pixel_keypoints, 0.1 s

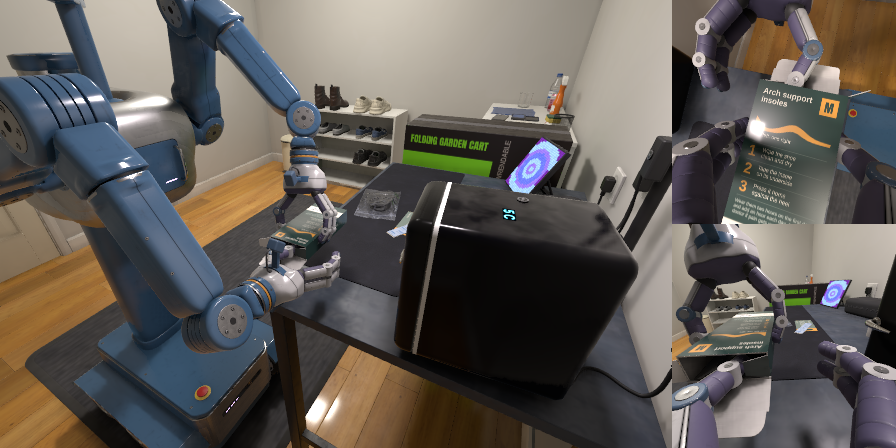R -44 62 608, 49 -31 82, 87 23 -43, 74, tips 0 -46 146, 12 45 146, -12 45 147. L -66 22 666, 1 99 10, -94 -3 33, 84, tips 0 58 145, 12 -41 147, -12 -44 147. Camera 464, -1 -86 -50

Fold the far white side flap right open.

R439595483458539488501561483t500500500i500501500m500501500 L468430500450513496488516503t500484501i500511498m500512499
